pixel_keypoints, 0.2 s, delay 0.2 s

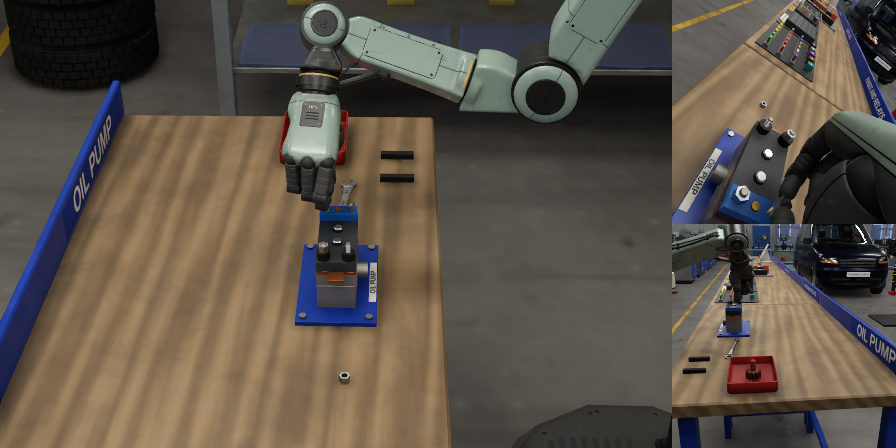R -18 -33 1705, 2 83 55, -19 54 -82, 1, tips 22 40 129, 25 69 131, 8 52 83, -14 50 73. Base. Camera 1859, -2 -83 -56

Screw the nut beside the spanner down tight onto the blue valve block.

R485367502488465500486474503t501503499i500497499m500500500r500500500 B500500500
